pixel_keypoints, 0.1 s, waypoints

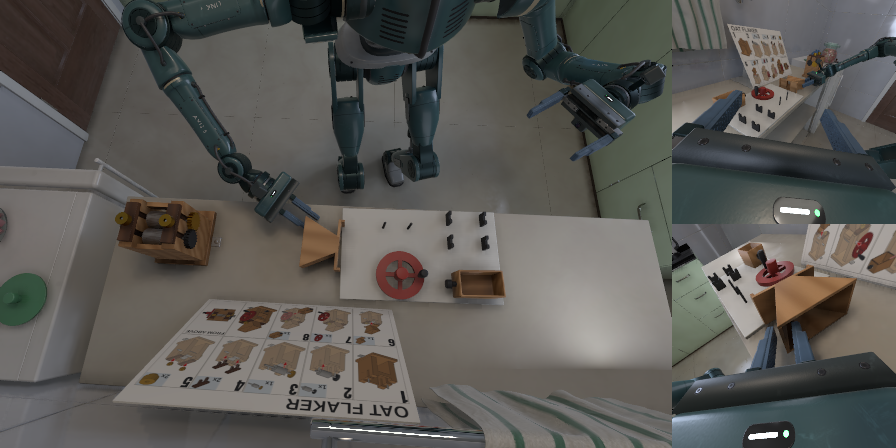R -60 -5 735, 80 58 18, -55 82 -16, 22. L 434 -181 616, -87 49 -5, -47 -81 36, 110. Base. Camera 739, -2 -28 -96

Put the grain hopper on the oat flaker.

R432450499476489498472500502 L767320500 B500500500
